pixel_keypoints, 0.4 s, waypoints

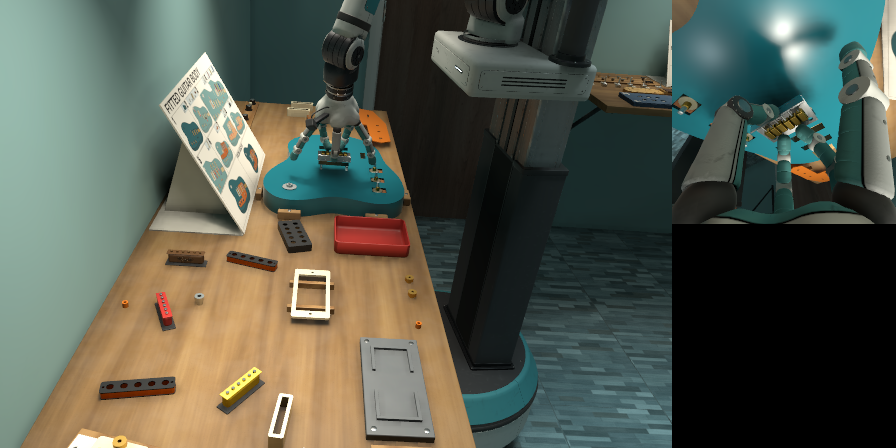R -4 -172 1335, -7 74 67, 0 -67 74, 31, tips 0 -24 145, 92 -30 144, 13 19 145, -14 19 145, -88 -28 145. Base. Camera 600, 7 -87 -49

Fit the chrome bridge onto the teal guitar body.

R502329497498402501498389493t500513494i500500500m501489495r499488495l500500500 B500500500
